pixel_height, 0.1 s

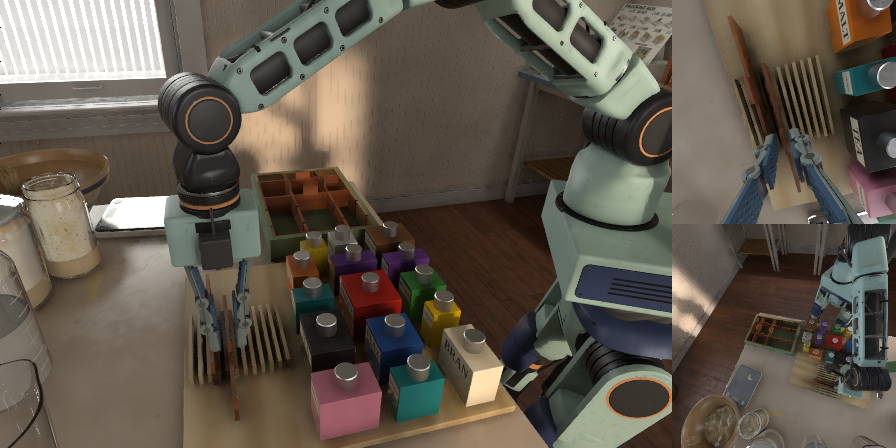R -130 409 445, 0 100 0, 96 0 27, 19. Base. Camera 480, 1 49 87, 100 -2 0

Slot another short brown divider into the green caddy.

R226329073500500500481
